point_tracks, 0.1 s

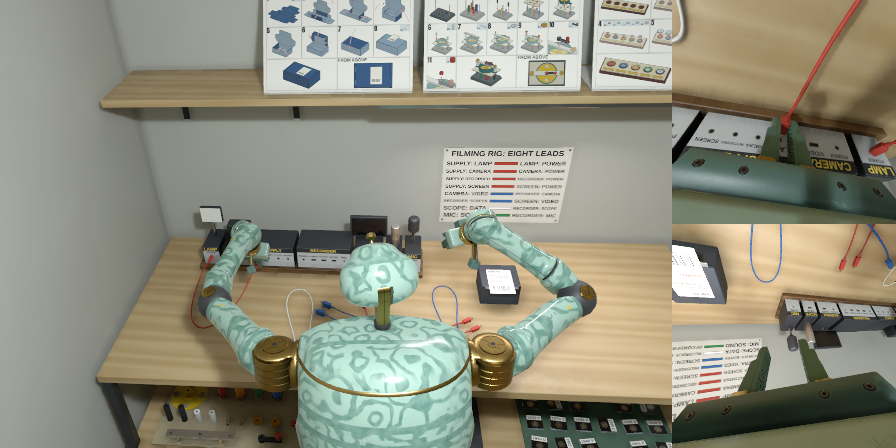R 337 52 1650, -17 22 96, -95 22 -22, 40. L -269 135 1937, 3 49 87, -99 -8 8, 11. Base. Camera 1262, -4 -82 -57
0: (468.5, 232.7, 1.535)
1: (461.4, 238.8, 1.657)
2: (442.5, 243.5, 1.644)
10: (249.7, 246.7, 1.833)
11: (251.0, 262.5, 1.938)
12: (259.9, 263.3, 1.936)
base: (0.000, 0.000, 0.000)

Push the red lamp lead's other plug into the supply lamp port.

0: (468.5, 232.8, 1.535)
1: (461.4, 238.8, 1.657)
2: (442.5, 243.5, 1.644)
10: (249.2, 246.0, 1.836)
11: (252.3, 261.7, 1.942)
12: (258.1, 262.3, 1.940)
